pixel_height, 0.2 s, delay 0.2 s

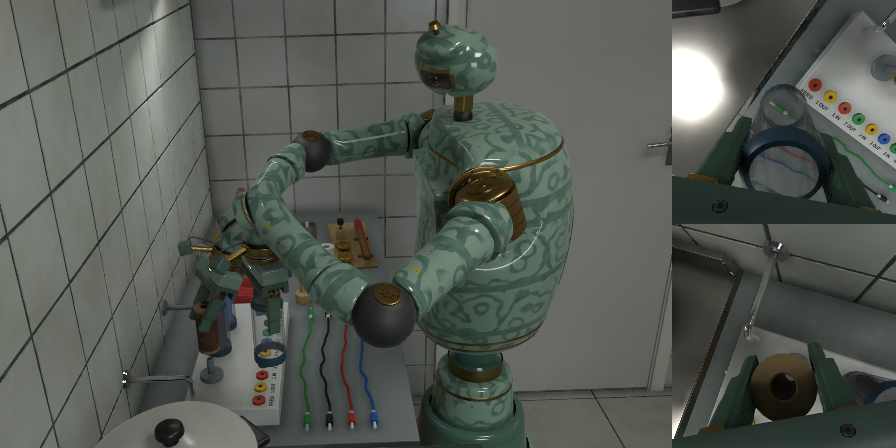R -291 708 1164, -42 87 -25, -52 -1 86, 42. L -139 627 1034, -1 100 1, -42 -1 91, 57. Base. Camera 896, -1 40 92, 100 3 0

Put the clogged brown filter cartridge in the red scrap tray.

R199317192500500500490 L266317269500500500490 B500500500
